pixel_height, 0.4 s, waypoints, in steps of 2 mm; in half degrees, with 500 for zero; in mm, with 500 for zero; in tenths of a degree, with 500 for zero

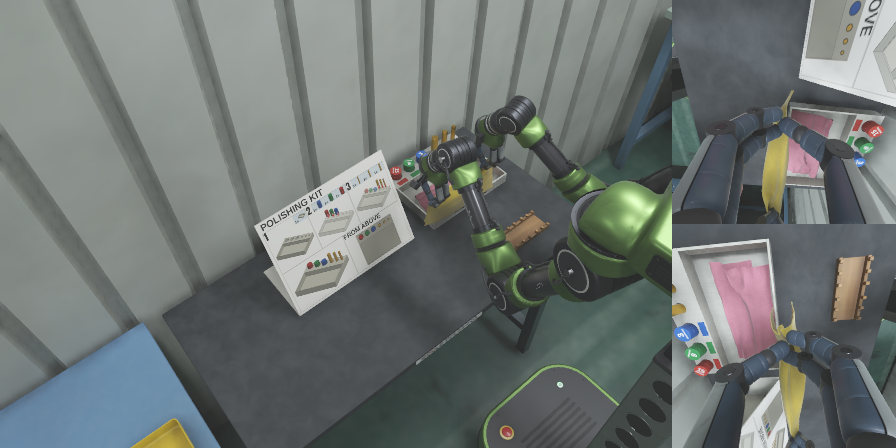R 323 1263 1190, 0 100 0, 61 0 -80, 0, tips 0 -3 143, 12 11 145, -12 3 145. L 161 1262 1065, 0 100 -1, -61 0 79, 0, tips 0 3 143, 12 -10 144, -12 -8 146. Base. Camera 2321, -6 78 62, 100 8 0

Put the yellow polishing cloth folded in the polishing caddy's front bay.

R484161529500500500500t500509496i500493497m500492496 L431197530500500500500t500491495i500503499m500512495 B503429502
